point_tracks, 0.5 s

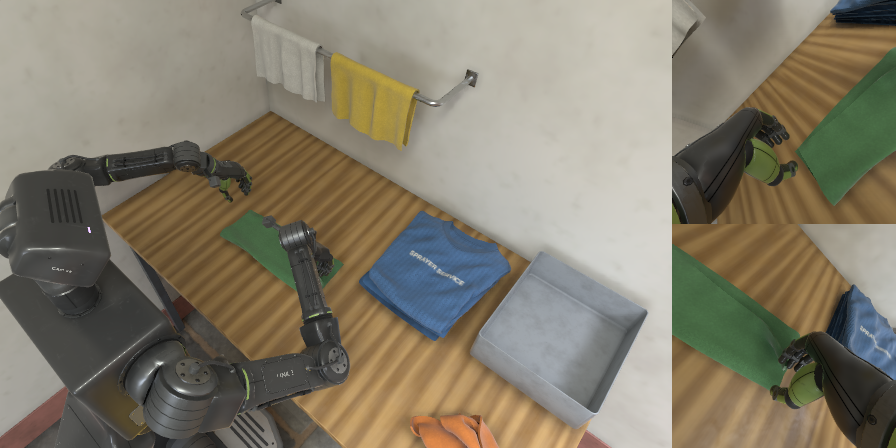R -78 134 1257, -18 79 59, 60 -39 70, 36, tips 14 21 125, 21 73 126, 4 72 125, -13 73 122, -28 75 109. L -293 -88 1369, 1 65 76, -78 48 -40, 35, tips 15 -22 124, 21 -72 125, 4 -73 125, -12 -73 121, -28 -75 109. Base. Camera 1924, 0 -65 -76
0: (313.1, 238.4, 1.186)
1: (299.8, 276.8, 1.238)
2: (312.9, 267.3, 1.277)
3: (0.014, 0.021, 0.125)
4: (0.021, 0.073, 0.126)
5: (0.004, 0.072, 0.125)
6: (-0.013, 0.073, 0.122)
7: (-0.028, 0.075, 0.109)
10: (229.5, 163.5, 1.278)
11: (228.6, 197.9, 1.358)
12: (244.7, 189.5, 1.381)
13: (0.015, -0.022, 0.124)
14: (0.021, -0.072, 0.125)
15: (0.004, -0.073, 0.125)
16: (-0.012, -0.073, 0.121)
17: (-0.028, -0.075, 0.109)
base: (0.000, 0.000, 0.000)

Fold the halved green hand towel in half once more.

0: (328.9, 228.1, 1.217)
1: (312.3, 267.0, 1.258)
2: (324.7, 259.3, 1.301)
3: (0.015, 0.021, 0.125)
4: (0.021, 0.074, 0.126)
5: (0.004, 0.073, 0.125)
6: (-0.013, 0.074, 0.122)
7: (-0.027, 0.076, 0.109)
10: (229.4, 163.5, 1.279)
11: (228.5, 197.9, 1.358)
12: (244.7, 189.5, 1.381)
